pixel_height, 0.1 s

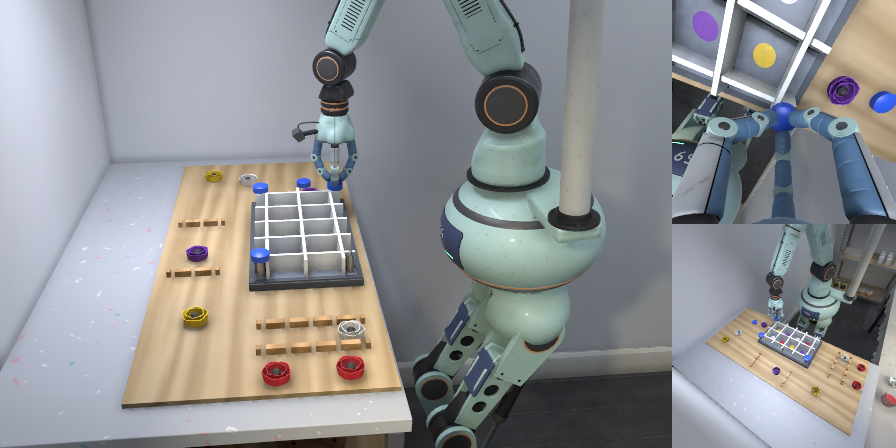R -3 593 1408, 0 100 0, -1 0 100, 16, tips 0 -17 147, 14 7 145, -14 7 144. Base. Camera 685, 0 45 89, 100 0 0

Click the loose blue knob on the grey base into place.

R334184073499500499485t500506498i495498499m505499499 B500500500
